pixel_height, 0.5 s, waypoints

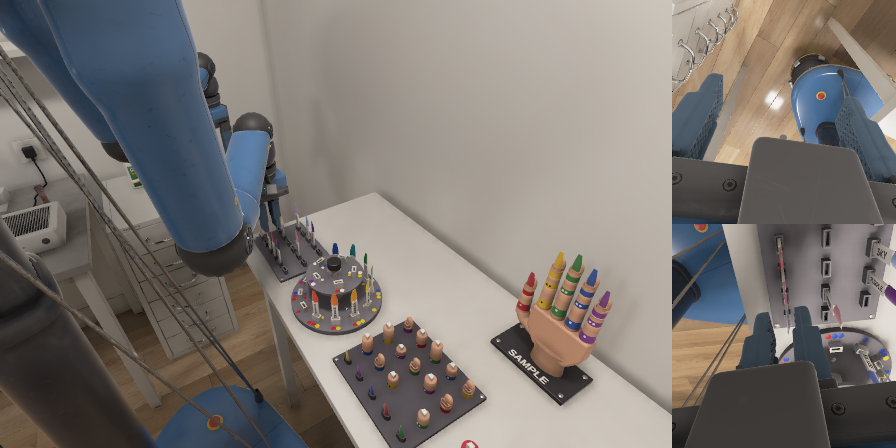R -179 512 735, 0 100 0, 83 0 56, 18. L -370 461 1068, 0 100 0, 76 0 -65, 94. Base. Camera 634, -3 58 81, 100 5 0

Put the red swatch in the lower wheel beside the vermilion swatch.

R265225088500509501500 L218146173500500500501 B500500500
